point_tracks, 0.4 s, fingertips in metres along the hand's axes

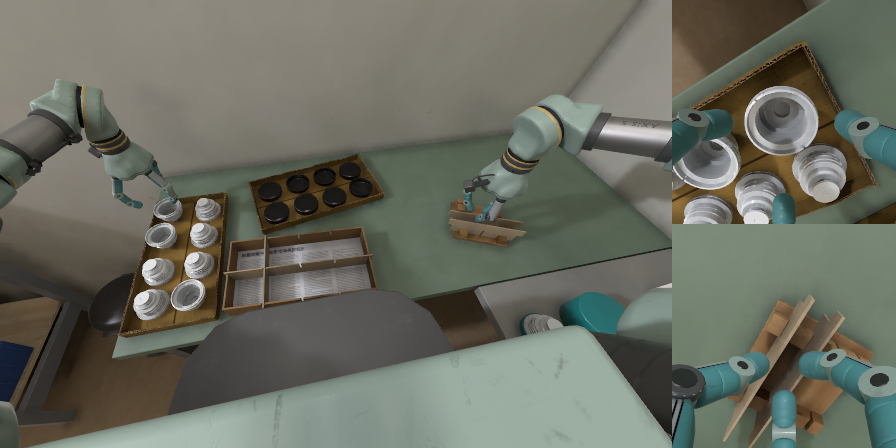R 359 -32 621, 0 58 82, 23 -79 56, 25, tips 0 -20 147, 17 10 147, -18 10 147. L -469 -78 651, 0 58 81, -19 -80 57, 79, tips 0 47 147, 41 -24 147, -41 -24 147. Base. Camera 589, 0 -58 -81
0: (505.9, 174.6, 0.523)
1: (479.7, 217.0, 0.608)
2: (478.0, 203.3, 0.633)
3 thumb: (0.000, -0.020, 0.147)
4 index: (0.017, 0.010, 0.147)
5 middle: (-0.018, 0.010, 0.147)
10: (124.4, 156.7, 0.554)
11: (159.9, 180.1, 0.679)
12: (151.6, 207.6, 0.623)
13 thumb: (0.000, 0.047, 0.147)
14 index: (0.041, -0.024, 0.147)
15 middle: (-0.041, -0.024, 0.147)
base: (0.000, 0.000, 0.000)

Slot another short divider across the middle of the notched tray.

0: (496.8, 185.4, 0.550)
1: (473.1, 224.7, 0.635)
2: (471.4, 211.2, 0.660)
3 thumb: (0.000, -0.021, 0.147)
5 middle: (-0.017, 0.010, 0.147)
10: (124.3, 156.7, 0.553)
11: (159.9, 180.0, 0.679)
12: (151.5, 207.6, 0.623)
